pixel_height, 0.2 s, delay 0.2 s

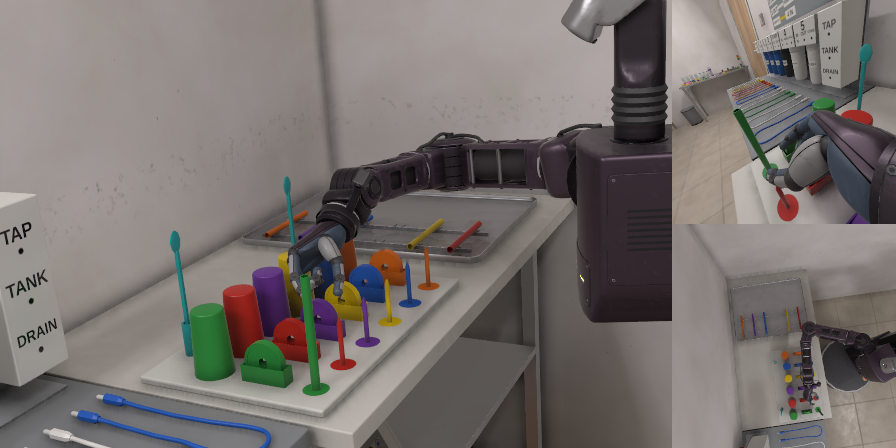R -59 434 1122, 20 59 -78, -97 3 -23, 17, tips 13 19 105, 13 60 105, 5 37 60, -8 33 52, -18 33 48. Base. Camera 555, -3 29 96, 100 9 0

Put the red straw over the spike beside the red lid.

R355262126527513496501t500499500m500500502r500500503l500500501 B500500500
